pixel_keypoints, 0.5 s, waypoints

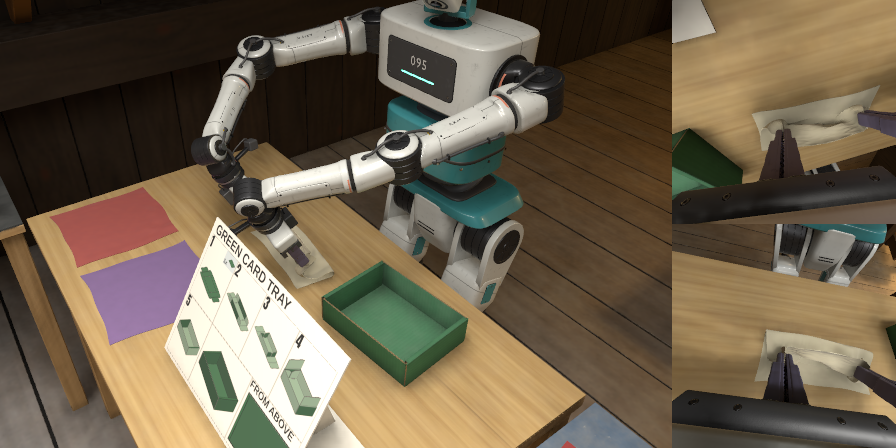R -159 -1 1485, 46 62 63, 51 40 -76, 3. L -79 80 1374, 35 51 79, -51 -60 61, 3. Base. Camera 920, 0 -81 -59

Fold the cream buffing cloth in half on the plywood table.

R418427494438477495444485492 L456486494469527496476538493
